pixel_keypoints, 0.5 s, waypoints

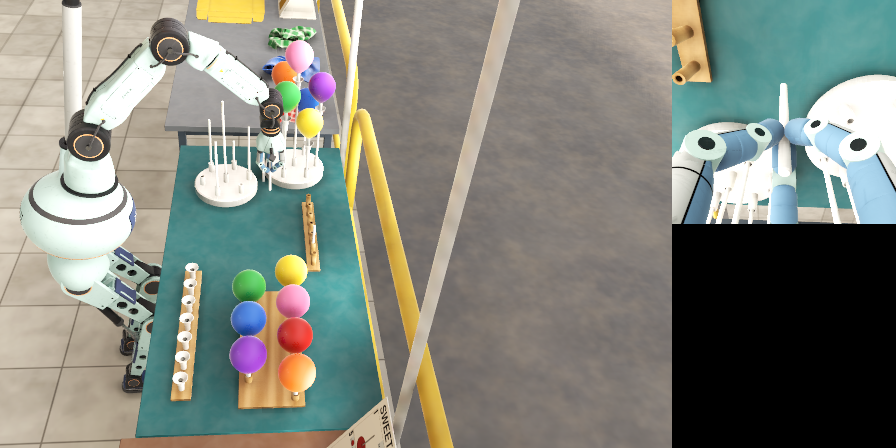R -217 -185 2120, -8 70 71, -92 -33 21, 3, tips 0 -9 146, 8 5 146, -9 5 146. Base. Camera 1435, 8 -76 -65

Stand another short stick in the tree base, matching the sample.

R408359516410402516406401514t500509495i487494493m513492492
